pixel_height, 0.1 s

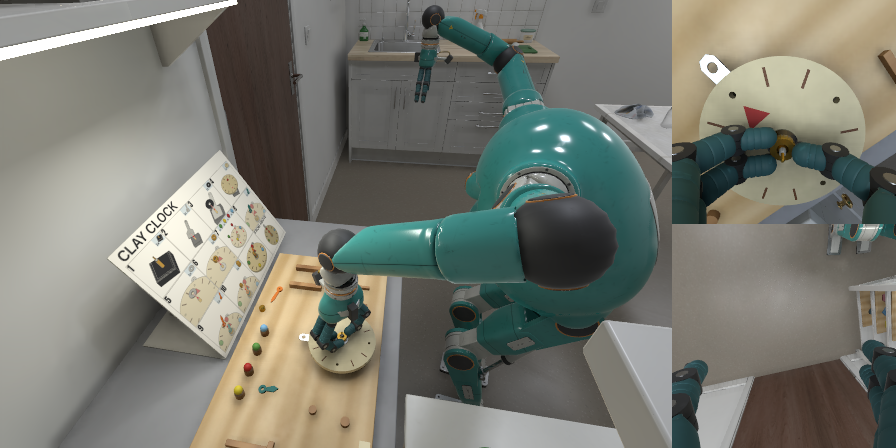R 312 382 1287, 0 100 0, -37 0 -93, 126, tips 0 -75 146, 12 74 147, -12 74 147. L -2 600 407, 0 100 0, 82 0 57, 11, tips 0 15 130, 12 -14 131, -12 -13 131. Base. Camera 645, -2 61 80, 100 3 0

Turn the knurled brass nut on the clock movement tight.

R423091263 L341337044500556500489t500491495i500509496m500507496 B500500500
